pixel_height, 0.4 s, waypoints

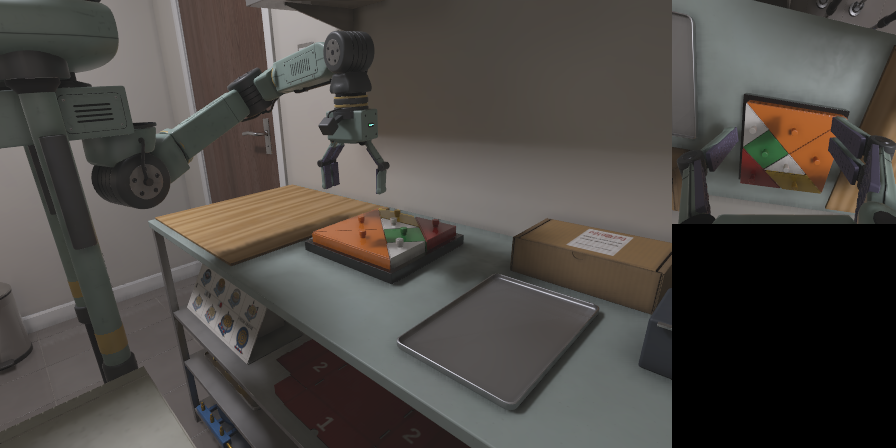R 27 189 755, 0 100 0, -79 0 61, 108. Base. Camera 369, -2 33 94, 100 6 0

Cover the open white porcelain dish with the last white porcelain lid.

R353186180500500501512 B500500500
